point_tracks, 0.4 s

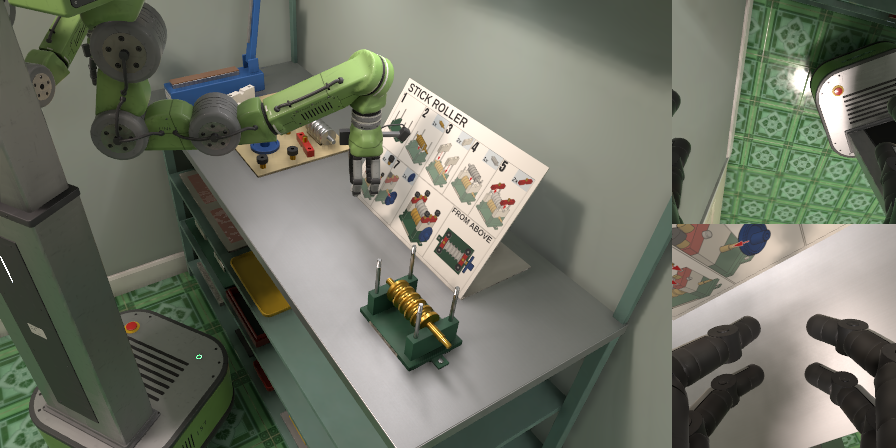R 59 -86 1206, -1 77 63, 8 63 -77, 29, tips 18 -22 147, 18 22 147, -18 22 147, -18 -22 146. L -623 -378 1551, -2 77 63, 67 48 -57, 126, tips 18 74 147, 18 -74 147, -18 -74 147, -18 74 147. Base. Camera 809, 2 -77 -63
0: (364.5, 134.6, 1.130)
1: (360.7, 176.7, 1.225)
2: (363.4, 189.6, 1.187)
3: (0.018, -0.022, 0.147)
4: (0.018, 0.022, 0.147)
5: (-0.018, 0.022, 0.147)
6: (-0.018, -0.022, 0.146)
10: (100.6, 45.1, 1.475)
11: (123.2, 96.4, 1.510)
12: (100.1, 78.4, 1.593)
13: (0.018, 0.074, 0.147)
14: (0.018, -0.074, 0.147)
15: (-0.018, -0.074, 0.147)
16: (-0.018, 0.074, 0.147)
base: (0.000, 0.000, 0.000)

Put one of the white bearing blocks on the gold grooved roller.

0: (344.1, 125.2, 1.216)
1: (339.7, 165.2, 1.310)
2: (346.1, 176.7, 1.274)
4: (0.018, 0.023, 0.147)
6: (-0.018, -0.023, 0.147)
10: (100.5, 45.1, 1.475)
11: (123.2, 96.4, 1.510)
12: (100.1, 78.5, 1.593)
